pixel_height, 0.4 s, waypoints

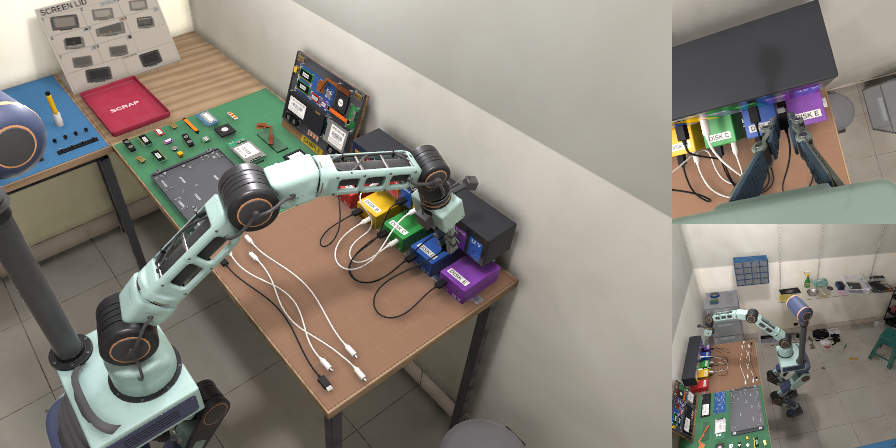R 244 950 933, 27 94 21, 61 0 -79, 16. Base. Camera 1082, -1 69 72, 100 1 0

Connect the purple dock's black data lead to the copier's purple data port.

R447241130500500499484 B500500500
